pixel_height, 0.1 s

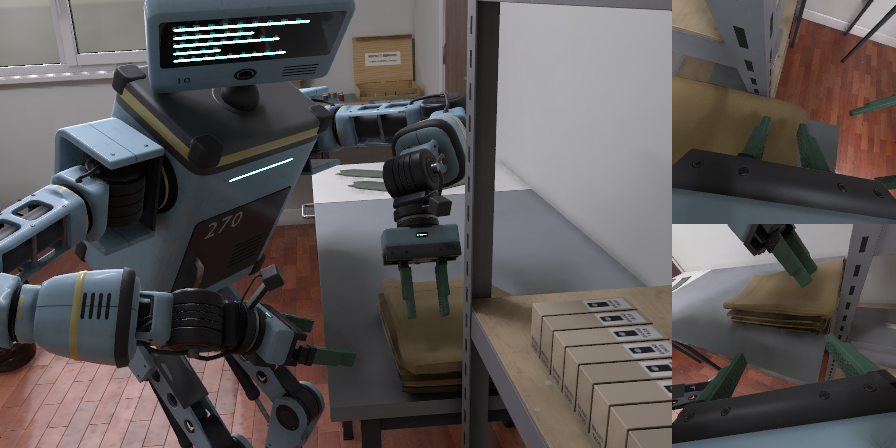R -42 481 847, 76 44 47, 53 0 -85, 109. L 112 447 866, 4 83 -56, -100 0 -8, 38. Base. Camera 570, -2 34 94, 100 5 0

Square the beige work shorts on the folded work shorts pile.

R324340089 L429298130498501500502 B500500500
